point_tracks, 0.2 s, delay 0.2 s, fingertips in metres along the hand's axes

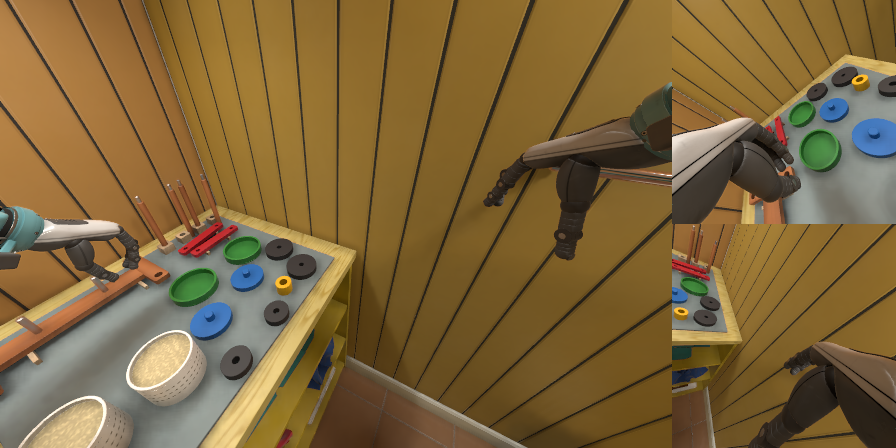R 256 -5 304, 0 81 58, -14 -58 80, 96, tips 15 -12 123, 21 106 124, 4 106 125. L -417 87 435, 0 81 59, -29 56 -77, 17, tips 15 -31 124, 21 -63 125, 4 -63 125. Base. Head -8 36. Camera 477, 0 -81 -59
0: (579.7, 125.1, 0.234)
1: (564.2, 247.8, 0.258)
2: (493.0, 198.4, 0.351)
3 thumb: (0.015, -0.012, 0.123)
4 index: (0.021, 0.106, 0.124)
5 middle: (0.004, 0.106, 0.125)
10: (78.2, 217.1, 0.364)
11: (109.7, 275.2, 0.420)
12: (129.6, 261.3, 0.449)
13 thumb: (0.015, -0.031, 0.124)
14 index: (0.021, -0.063, 0.125)
15 middle: (0.004, -0.063, 0.125)
base: (0.000, 0.000, 0.000)
head: (-0.141, 0.627)

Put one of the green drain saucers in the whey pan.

0: (579.4, 125.1, 0.234)
1: (564.0, 247.8, 0.258)
2: (492.9, 198.4, 0.351)
10: (119.6, 237.5, 0.406)
11: (141.5, 288.4, 0.461)
12: (161.0, 274.1, 0.492)
13 thumb: (0.015, -0.029, 0.124)
14 index: (0.021, -0.065, 0.125)
15 middle: (0.004, -0.065, 0.125)
